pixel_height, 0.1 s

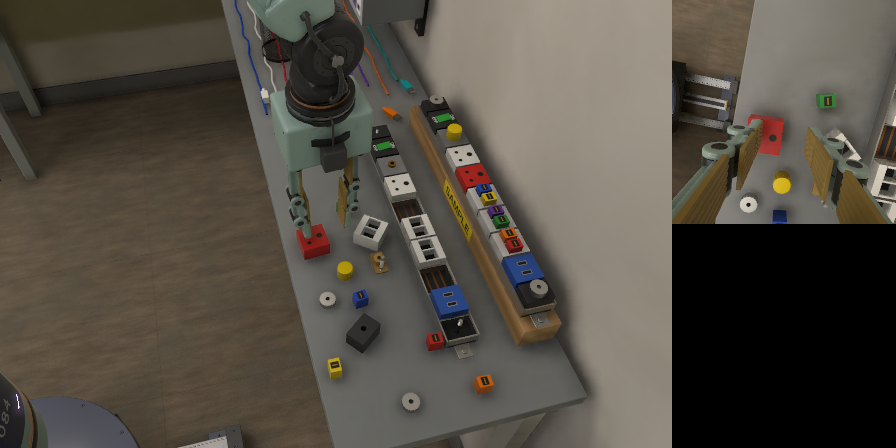R -10 753 613, 2 100 2, 95 -2 32, 53. Base. Camera 817, 1 78 62, 100 -1 0

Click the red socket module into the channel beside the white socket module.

R313222062498499502500 B500500500
